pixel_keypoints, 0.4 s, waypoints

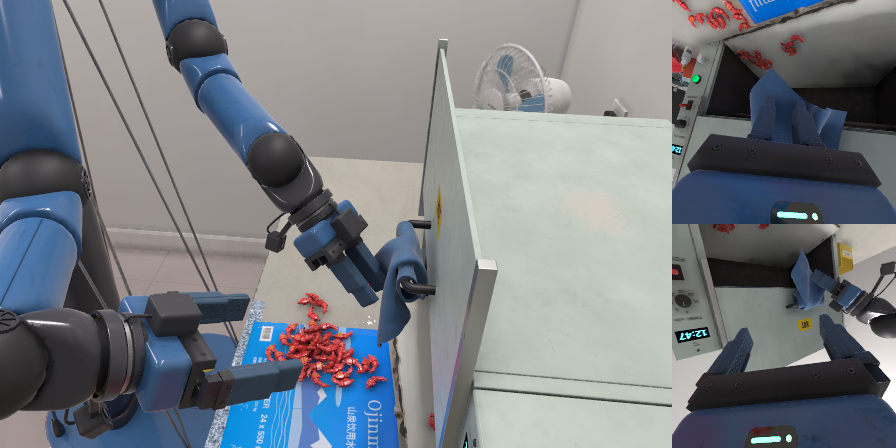R -74 110 529, 75 5 66, -56 -48 68, 94. L 51 91 775, 60 80 11, 51 -48 71, 27. Camera 762, 1 -82 -57

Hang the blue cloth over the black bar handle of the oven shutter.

R299689500 L466473519527559520500595506
